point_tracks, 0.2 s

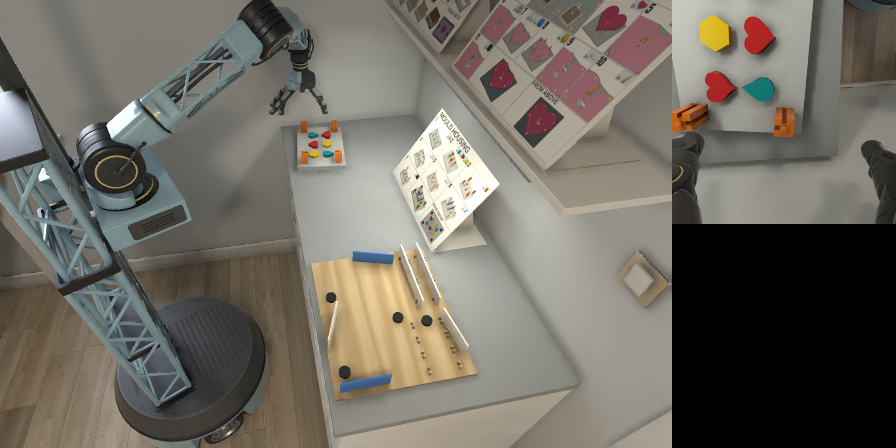R -137 -472 1638, -1 70 71, -100 4 -5, 152, tips 0 -91 176, 30 125 157, 0 89 178, -30 124 157. Camera 966, 1 -70 -71
0: (300.3, 81.3, 1.552)
1: (322.8, 108.4, 1.642)
2: (281.1, 109.5, 1.634)
3: (0.000, -0.091, 0.176)
4: (0.030, 0.125, 0.157)
5: (0.000, 0.089, 0.178)
6: (-0.030, 0.124, 0.157)

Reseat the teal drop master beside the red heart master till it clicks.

0: (297.8, 81.6, 1.542)
1: (319.1, 109.7, 1.627)
2: (280.2, 109.3, 1.627)
3: (0.000, -0.082, 0.176)
5: (0.000, 0.079, 0.178)
6: (-0.030, 0.125, 0.158)
